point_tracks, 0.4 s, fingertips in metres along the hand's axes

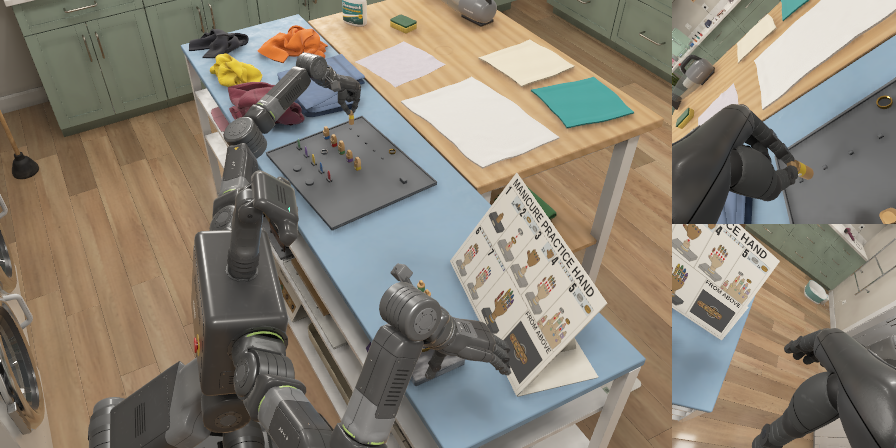R 218 240 1157, 6 73 68, 97 -20 14, 96, tips 15 -12 123, 21 106 124, 4 106 125, -13 107 122, -28 104 102. L 48 -359 2133, 11 70 70, -85 43 -29, 0, tips 15 -37 124, 17 -53 126, 6 -44 69, -10 -40 60, -21 -39 55. Base. Camera 1296, -5 -73 -68
0: (468.3, 319.0, 1.076)
1: (430.5, 371.5, 1.150)
2: (494.8, 356.0, 1.165)
3 thumb: (0.015, -0.012, 0.123)
4 index: (0.021, 0.106, 0.124)
5 middle: (0.004, 0.106, 0.125)
6 ring: (-0.013, 0.107, 0.122)
7 little: (-0.028, 0.104, 0.102)
10: (346.3, 75.9, 2.049)
11: (347.5, 109.8, 2.130)
12: (352.9, 107.3, 2.136)
13 thumb: (0.015, -0.037, 0.124)
14 index: (0.017, -0.053, 0.126)
15 middle: (0.006, -0.044, 0.069)
16 ring: (-0.010, -0.040, 0.060)
17 little: (-0.021, -0.039, 0.055)
base: (0.000, 0.000, 0.000)

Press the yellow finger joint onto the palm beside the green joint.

0: (468.4, 319.1, 1.076)
1: (430.5, 371.6, 1.150)
2: (494.9, 356.0, 1.165)
10: (352.1, 85.8, 1.957)
11: (352.9, 121.0, 2.038)
12: (358.6, 118.5, 2.044)
13 thumb: (0.017, -0.047, 0.120)
14 index: (0.018, -0.042, 0.121)
15 middle: (0.006, -0.044, 0.065)
16 ring: (-0.010, -0.040, 0.058)
17 little: (-0.021, -0.040, 0.052)
